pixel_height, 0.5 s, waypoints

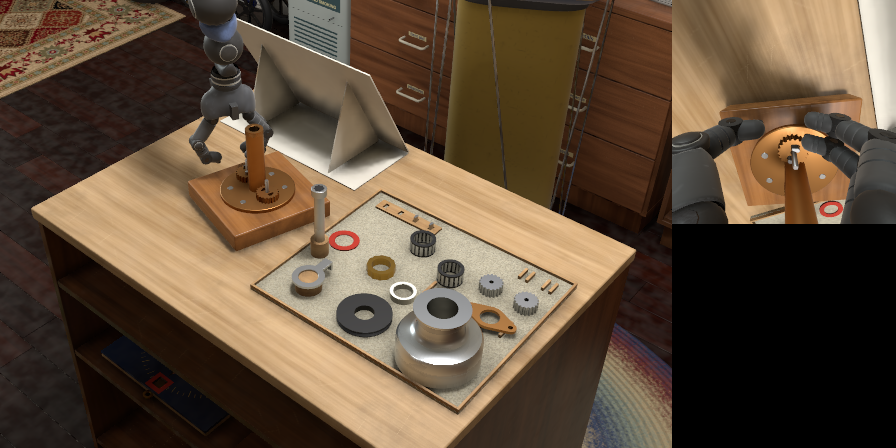R -215 1098 1611, 0 100 1, 92 0 39, 45, tips 0 -34 159, 15 33 160, -15 33 160. Base. Camera 1175, 0 62 78, 100 0 0

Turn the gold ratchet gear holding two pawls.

R231165056500499501501t500500500i500500500m500500500 B500500500
